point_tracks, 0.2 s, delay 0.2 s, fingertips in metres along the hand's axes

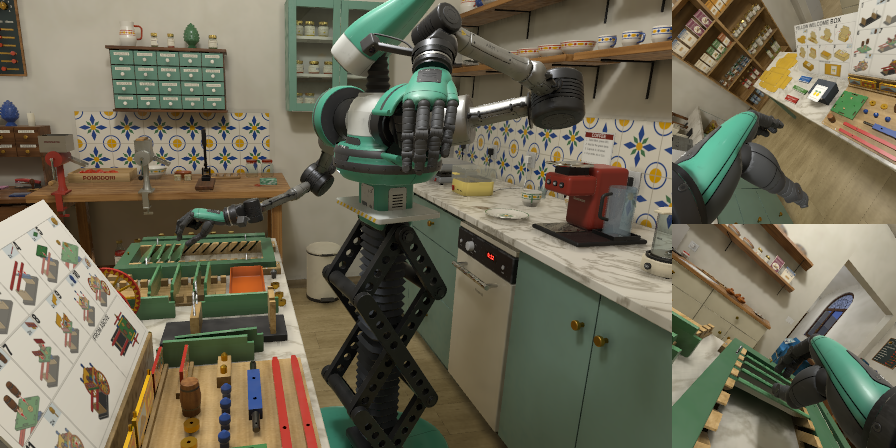R -455 45 1443, -66 75 10, -74 -61 -28, 14, tips 15 32 125, 23 61 126, 6 61 125, -10 42 58, -22 40 53. L 116 -96 710, -3 97 25, 21 -24 95, 96, tips 15 12 123, 21 -106 124, 4 -106 125, -13 -107 122, -28 -104 102. Base. Camera 1366, 2 -97 -25
0: (208.9, 208.1, 1.431)
1: (188.4, 241.5, 1.448)
2: (179.1, 234.7, 1.438)
3 thumb: (0.015, 0.032, 0.125)
4 index: (0.023, 0.061, 0.126)
5 middle: (0.006, 0.061, 0.125)
6 ring: (-0.010, 0.042, 0.058)
7 little: (-0.022, 0.040, 0.053)
10: (418.9, 73.5, 0.680)
11: (415.1, 154.2, 0.765)
12: (410.7, 163.0, 0.655)
13 thumb: (0.015, 0.012, 0.123)
14 index: (0.021, -0.106, 0.124)
15 middle: (0.004, -0.106, 0.125)
16 ring: (-0.013, -0.107, 0.122)
17 little: (-0.028, -0.104, 0.102)
base: (0.000, 0.000, 0.000)

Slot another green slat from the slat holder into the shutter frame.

0: (186.7, 205.1, 1.322)
1: (177.9, 246.2, 1.347)
2: (165.2, 241.8, 1.338)
3 thumb: (0.015, 0.031, 0.124)
4 index: (0.024, 0.062, 0.125)
5 middle: (0.006, 0.062, 0.125)
6 ring: (-0.010, 0.042, 0.064)
7 little: (-0.021, 0.040, 0.058)
10: (418.2, 73.9, 0.679)
11: (414.4, 154.6, 0.765)
12: (410.0, 163.5, 0.655)
